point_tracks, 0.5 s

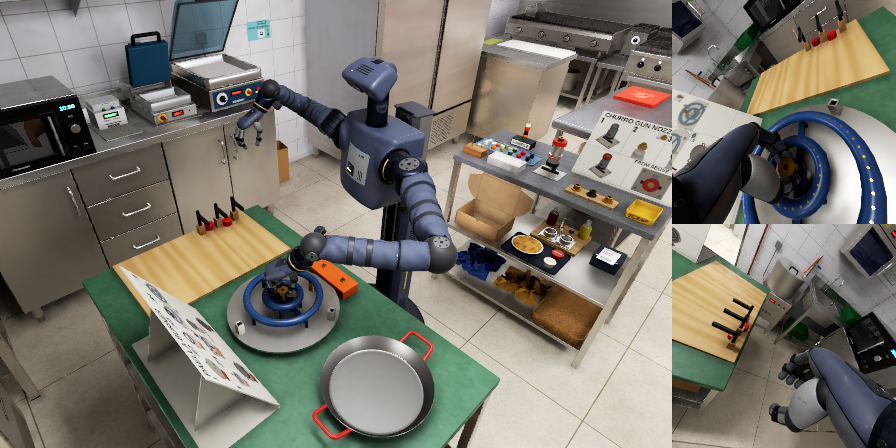R -332 -311 1651, -2 81 58, -86 28 -42, 36, tips 15 22 124, 21 72 125, 4 73 126, -13 73 122, -28 75 110. L -153 187 1212, -2 81 59, 95 19 -24, 22, tips 20 -27 124, 24 -64 125, 6 -64 125, -10 -43 56, -22 -42 51. Base. Camera 1819, 2 -81 -59
0: (246.8, 113.7, 1.581)
1: (256.8, 141.8, 1.663)
2: (243.2, 144.7, 1.640)
3: (0.015, 0.022, 0.124)
4: (0.021, 0.072, 0.125)
5: (0.004, 0.073, 0.126)
6: (-0.013, 0.073, 0.122)
7: (-0.028, 0.075, 0.110)
10: (279.0, 256.4, 1.142)
11: (288.3, 290.1, 1.207)
12: (274.9, 286.8, 1.217)
13: (0.020, -0.027, 0.124)
14: (0.024, -0.064, 0.125)
15: (0.006, -0.064, 0.125)
16: (-0.010, -0.043, 0.056)
17: (-0.022, -0.042, 0.051)
base: (0.000, 0.000, 0.000)

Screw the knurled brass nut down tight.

0: (246.7, 113.7, 1.581)
1: (256.7, 141.8, 1.663)
2: (243.1, 144.8, 1.640)
5: (0.004, 0.073, 0.125)
10: (278.8, 256.3, 1.142)
11: (289.5, 289.6, 1.208)
12: (273.3, 287.1, 1.215)
13: (0.020, -0.023, 0.125)
14: (0.024, -0.069, 0.126)
15: (0.006, -0.068, 0.125)
16: (-0.011, -0.042, 0.056)
